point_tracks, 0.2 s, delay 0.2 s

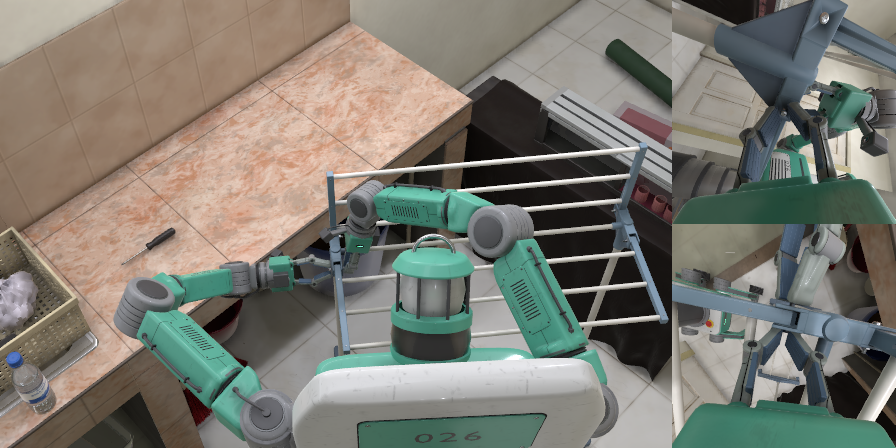R 30 100 2043, -19 70 69, -8 -71 70, 7. L -23 108 2043, 100 -9 3, -8 -94 -32, 13. Base. Camera 1821, -4 -62 -79
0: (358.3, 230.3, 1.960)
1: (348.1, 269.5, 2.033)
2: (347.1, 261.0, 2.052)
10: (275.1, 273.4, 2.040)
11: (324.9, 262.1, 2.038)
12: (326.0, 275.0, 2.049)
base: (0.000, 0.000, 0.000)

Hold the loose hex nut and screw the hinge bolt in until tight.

0: (358.4, 230.3, 1.960)
1: (348.1, 269.3, 2.034)
2: (347.1, 261.1, 2.052)
10: (275.3, 273.6, 2.040)
11: (325.1, 263.4, 2.038)
12: (326.1, 274.0, 2.047)
